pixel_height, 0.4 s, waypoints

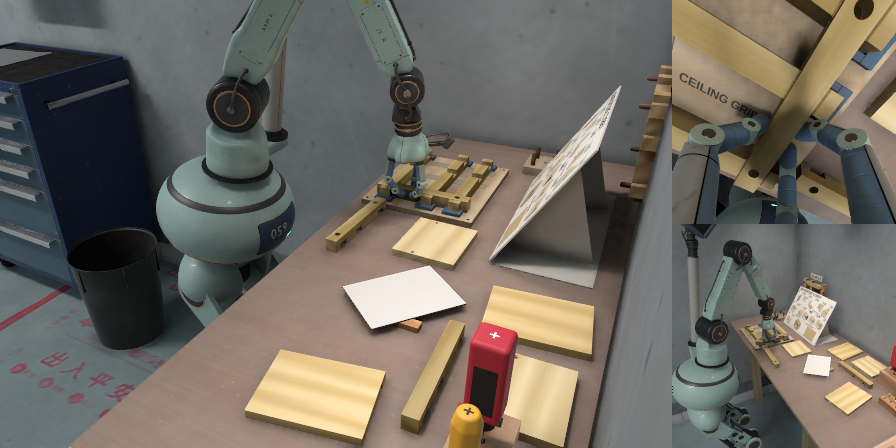R 160 583 1205, 7 100 5, -48 8 -87, 23, tips 0 -24 146, 12 12 143, -12 12 143. Base. Camera 620, -1 48 87, 100 2 0

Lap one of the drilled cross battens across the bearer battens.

R409189039500500500508t500495500i504503500m496503500
